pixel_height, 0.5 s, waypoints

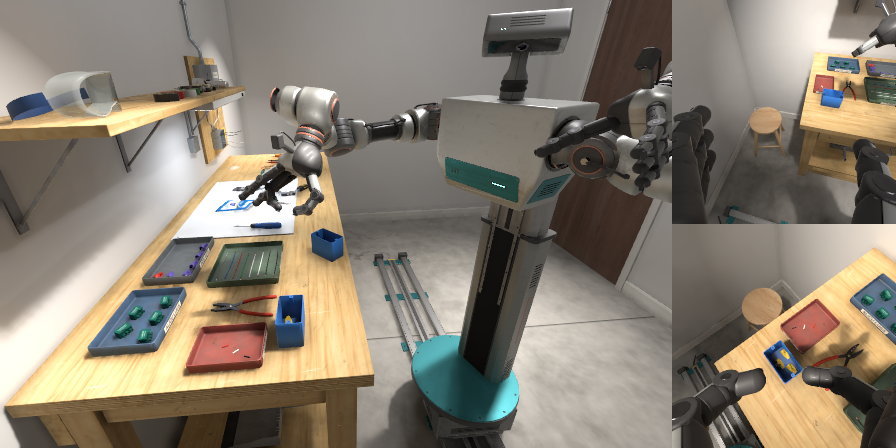R -107 261 591, -30 80 -52, -87 0 49, 30, tips 0 -25 129, 23 103 129, 0 23 130, -23 102 129. L 378 128 477, -82 50 -29, -28 9 96, 126, tips 0 76 145, 23 -74 147, 0 -74 147, -23 -74 147. Base. Camera 543, -1 44 90, 100 2 0

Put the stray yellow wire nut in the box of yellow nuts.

done
